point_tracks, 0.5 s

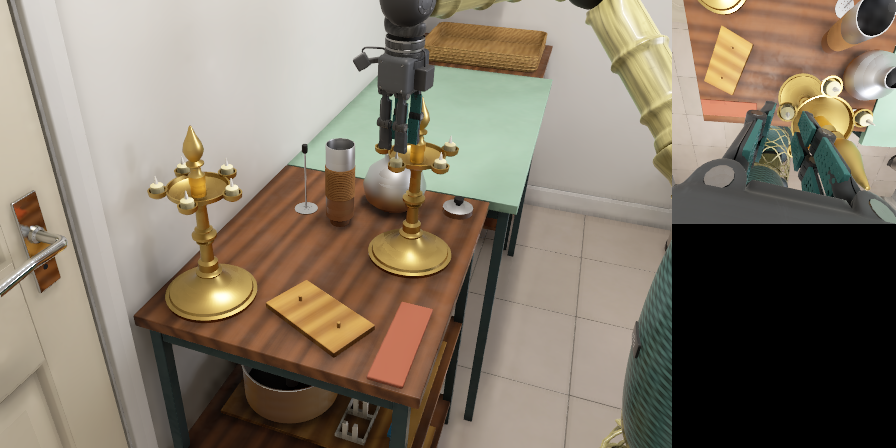R 110 -153 1065, 0 84 54, 55 -45 70, 32. Camera 727, 0 -85 -53
0: (402.5, 67.3, 1.000)
1: (391.1, 140.4, 1.046)
2: (405.6, 129.9, 1.083)

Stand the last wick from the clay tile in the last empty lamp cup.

0: (418.1, 44.4, 0.897)
1: (404.8, 126.6, 0.943)
2: (420.4, 115.5, 0.980)
